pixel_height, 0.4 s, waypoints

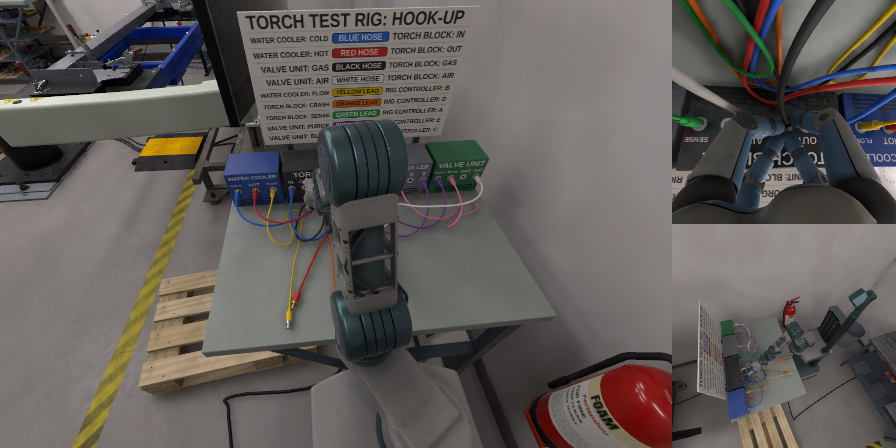R -53 599 665, -16 62 77, -78 -55 28, 3, tips 0 -13 155, 24 0 160, 0 9 154, -9 0 154. Base. Head -6 49. Camera 688, 0 75 66, 100 0 0

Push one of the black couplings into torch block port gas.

R318191086483500499497t500511494i470500484m500486491r514500492 B500500500 E500500
